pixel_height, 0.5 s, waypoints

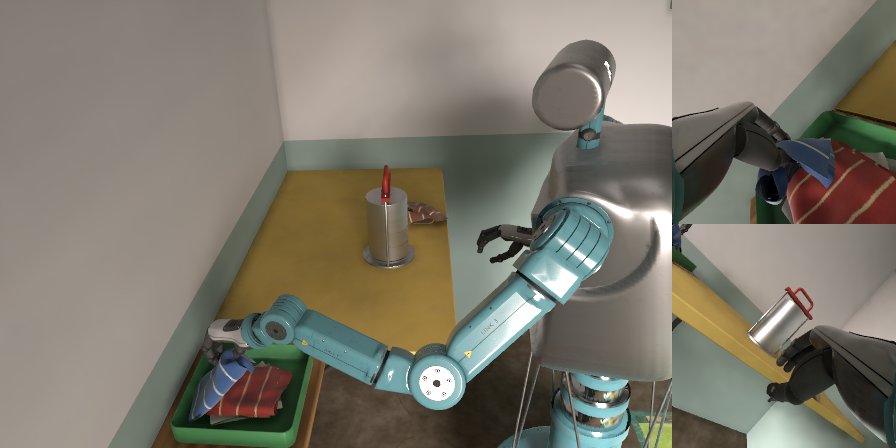R 349 841 1289, -62 75 24, -70 -66 25, 30, tips 15 25 124, 21 69 125, 4 70 125. L -289 767 850, -31 94 11, 89 33 -33, 0, tips 16 -38 125, 20 -53 126, 5 -53 125. Base. Camera 865, -4 48 87, 100 8 0

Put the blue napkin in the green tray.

R487253025500500500501t500500500i500499500m500500500 L239367077502500505499t500491497i500506498m500503499 B500500500
